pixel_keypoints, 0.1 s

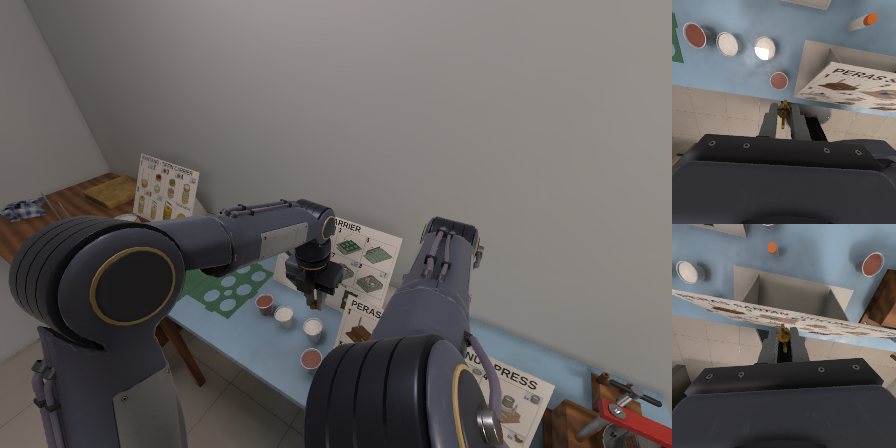R 174 208 571, 0 81 59, 97 15 -20, 17. L -46 175 640, 0 81 59, 90 26 -35, 17. Base. Camera 803, 0 -81 -59

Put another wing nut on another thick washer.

R632575484607636483622639489 L504551456509615463497608458 B500500500
